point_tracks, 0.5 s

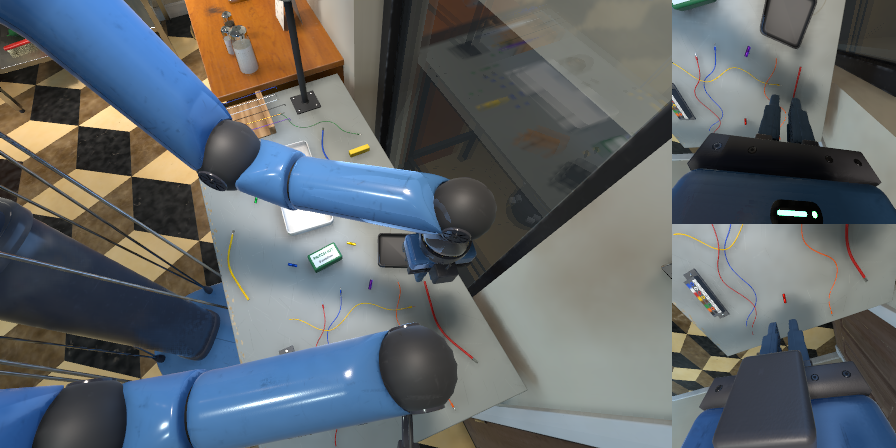R 88 238 500, 5 46 89, 99 -17 3, 15. L 161 86 574, 6 46 89, 99 -13 0, 15. Base. Camera 717, -6 -46 -89
0: (400.6, 370.9, 0.394)
1: (379.8, 376.8, 0.499)
2: (401.9, 372.8, 0.500)
10: (439.8, 243.9, 0.468)
11: (434.0, 269.3, 0.574)
12: (414.6, 272.0, 0.574)
base: (0.000, 0.000, 0.000)

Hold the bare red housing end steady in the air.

0: (396.5, 372.6, 0.434)
1: (378.1, 377.7, 0.540)
2: (398.6, 374.0, 0.541)
10: (432.8, 255.2, 0.509)
11: (428.7, 277.0, 0.616)
12: (410.5, 279.4, 0.616)
base: (0.000, 0.000, -0.001)
